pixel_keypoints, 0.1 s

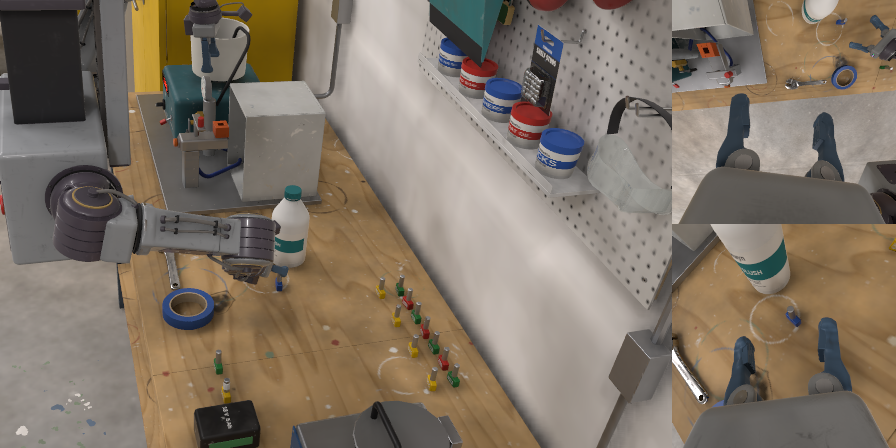R -156 92 1748, 22 14 96, 92 29 -26, 72. L -277 -363 1735, 1 82 57, -4 57 -82, 72. Camera 1176, 11 -82 -56

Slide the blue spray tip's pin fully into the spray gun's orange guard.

R409556504414555504448578500 L368175500371266500378242500
